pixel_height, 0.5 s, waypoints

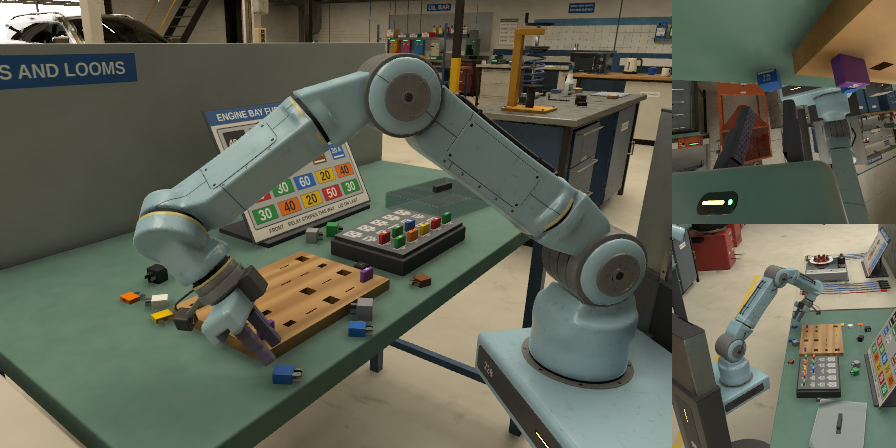R -86 376 624, 61 79 -4, 7 0 100, 34. Base. Camera 429, 0 33 95, 100 0 0

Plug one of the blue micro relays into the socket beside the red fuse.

R280361017500501500495 B500500500
